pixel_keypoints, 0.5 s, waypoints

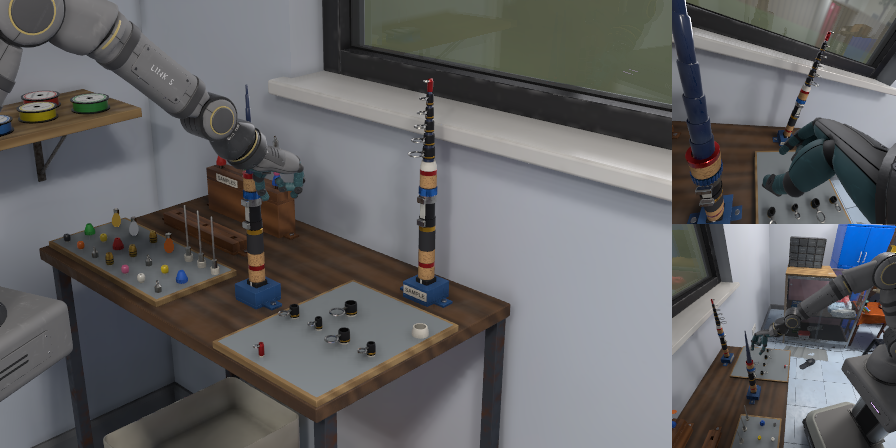R -89 -48 1510, -6 65 76, 98 -8 15, 20, tips 13 17 105, 13 62 105, 5 37 62. Base. Camera 748, -2 -92 -38

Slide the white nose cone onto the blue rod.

R549501466534573473563573468t500500500i500500500m500500500 B500500500
